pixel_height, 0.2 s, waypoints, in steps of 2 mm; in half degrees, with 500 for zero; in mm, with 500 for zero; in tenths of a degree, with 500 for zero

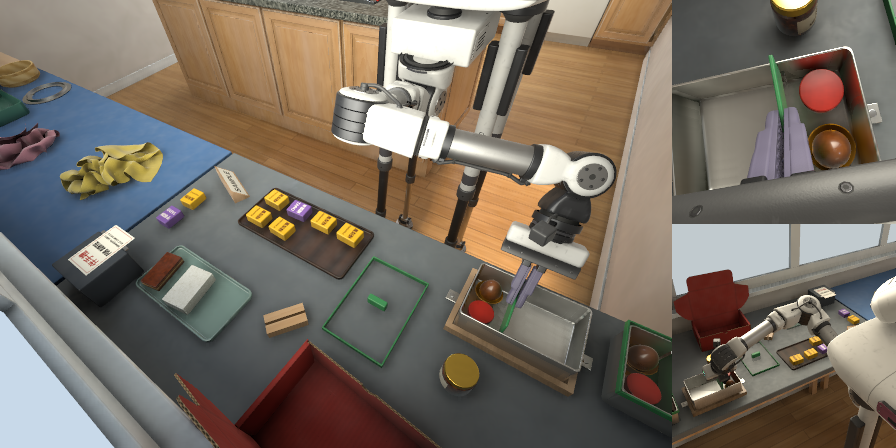R 276 534 276, -32 82 -48, -83 0 55, 3. Base. Camera 1470, -5 75 65, 100 7 0

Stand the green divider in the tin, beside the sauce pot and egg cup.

R514299465500500500497
